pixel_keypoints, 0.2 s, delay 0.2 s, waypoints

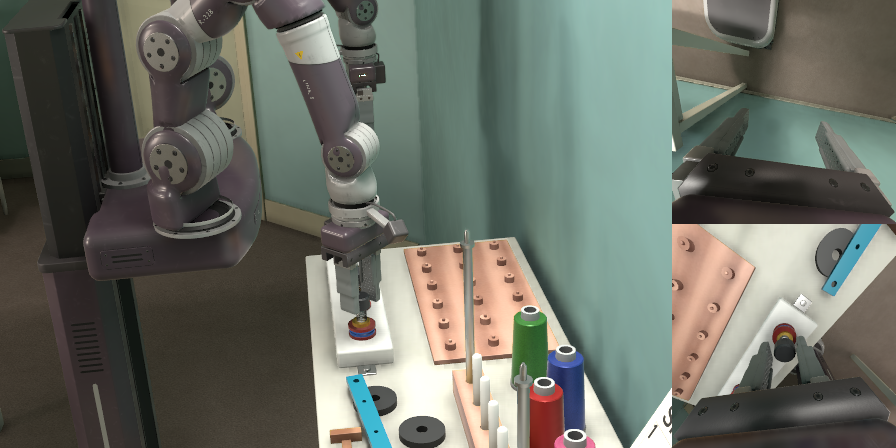R 35 105 1495, 7 91 41, -66 35 -66, 35. L 54 -198 2040, 7 91 41, -8 -40 91, 94. Base. Camera 776, -7 -91 -41

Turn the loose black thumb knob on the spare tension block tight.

R518494500531600498515617502 L523257500 B500500501
